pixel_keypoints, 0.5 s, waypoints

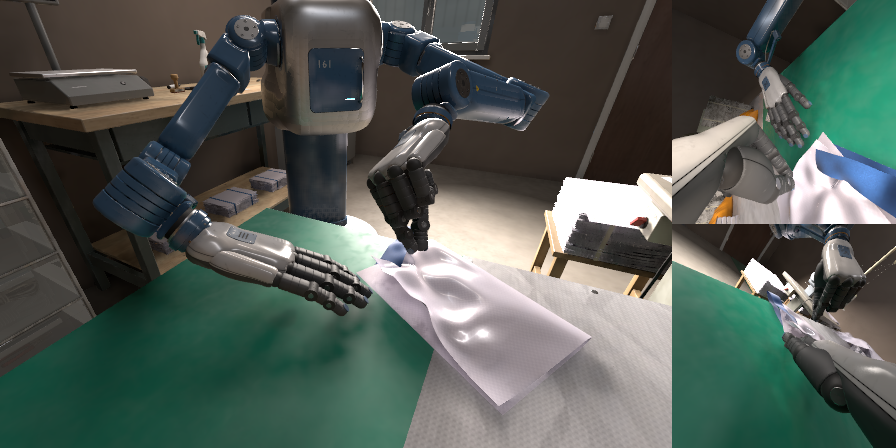R -97 158 520, 16 91 37, 98 -19 3, 42, tips 79 147 106, 38 203 137, 6 218 145, -25 206 139, -57 174 121. L 129 28 505, 23 97 -1, 86 -20 46, 0, tips 19 -57 177, 24 -73 178, 9 -64 89, -14 -61 80, -31 -60 72. Camera 1062, 0 -87 -49

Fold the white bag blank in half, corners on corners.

R425544500427641500459631500t500500500i500499501r500500500 L555386569574482570566485571t502496499i501501500m500502514r500503511l502504510
